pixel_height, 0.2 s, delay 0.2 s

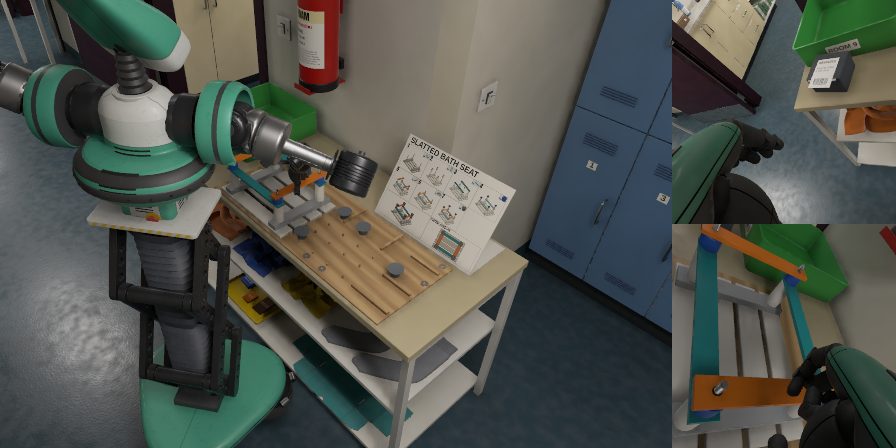R -114 1049 1417, 2 100 4, -14 -3 99, 23, tips 16 21 107, 17 73 108, 6 44 74, -10 40 66, -22 39 60. L -753 889 1510, 0 100 -1, -17 0 -99, 96, tips 15 12 123, 21 -106 124, 4 -106 125, -13 -107 122, -28 -104 102. Base. Camera 1220, 1 65 76, 100 -2 0

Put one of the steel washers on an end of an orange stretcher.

R297192161500537501499t500501500i500496499m500500499r501500499l500500500 L092125331 B500500500
